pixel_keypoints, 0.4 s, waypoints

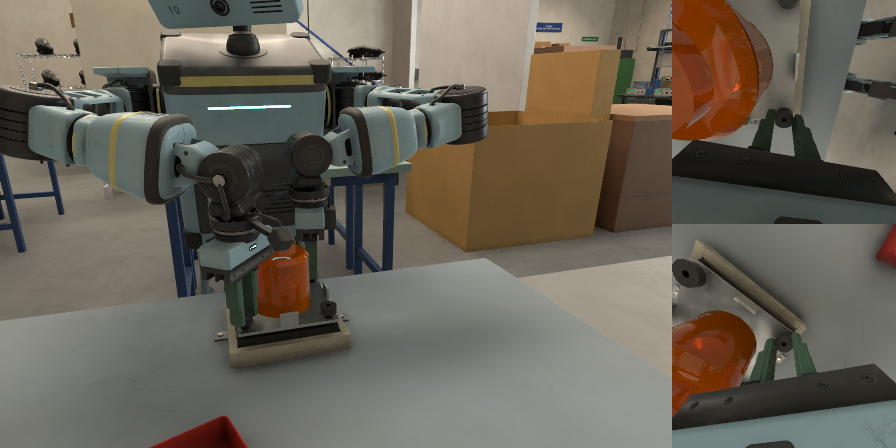R -136 130 662, 1 95 32, -39 30 -87, 23. L -44 80 810, 1 95 31, -6 -31 95, 25. Base. Camera 404, -1 -95 -31

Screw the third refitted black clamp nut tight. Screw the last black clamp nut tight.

R401516500415628475401631526 L473469499479562482470566519 B501500500
